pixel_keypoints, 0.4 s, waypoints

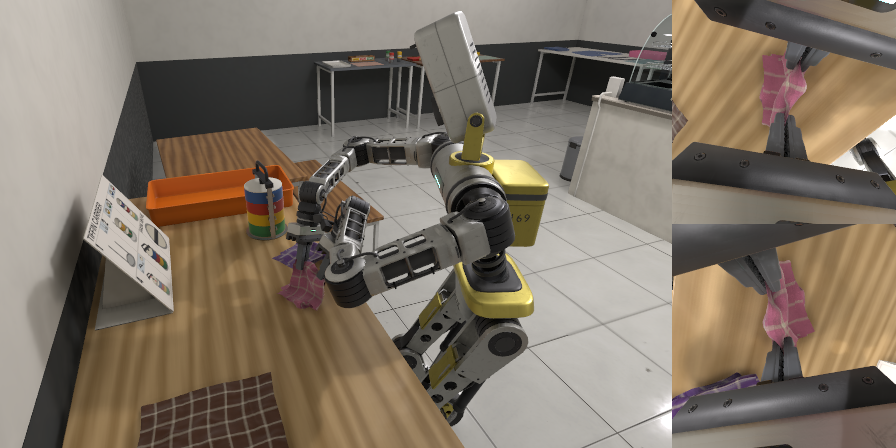R -99 117 1220, -15 98 14, -59 2 -80, 3. L -36 139 1175, -42 84 33, 60 -2 80, 3. Base. Camera 760, 0 -88 -48

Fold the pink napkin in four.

R481505536475564527468564522 L514526538495578529489578523 B500500500
